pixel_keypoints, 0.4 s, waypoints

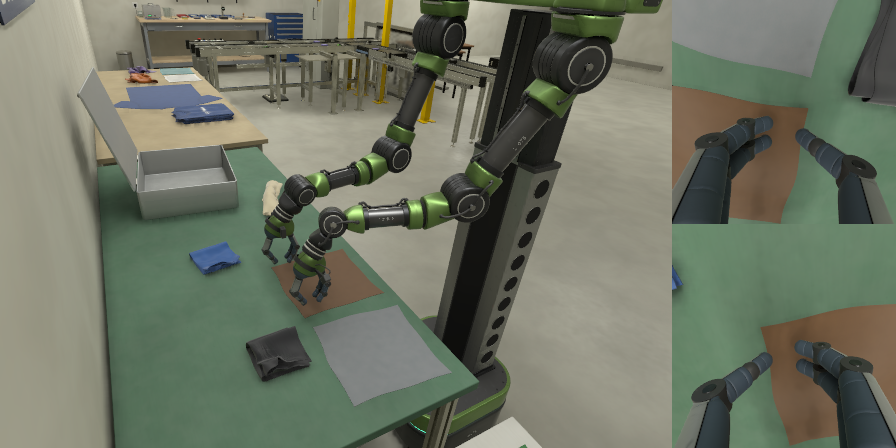R -171 107 1307, -1 85 52, 91 -21 35, 24, tips 0 -21 146, 12 20 147, -12 20 147. L -71 204 1154, -1 85 53, -85 28 -45, 24, tips 0 21 145, 12 -20 147, -12 -20 147. Base. Camera 817, 4 -86 -51

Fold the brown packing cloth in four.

R442511496438560497450556495t500500500i500499500m500500500 L466558512462612514474607508t500500500i500500500m500500500 B500500500
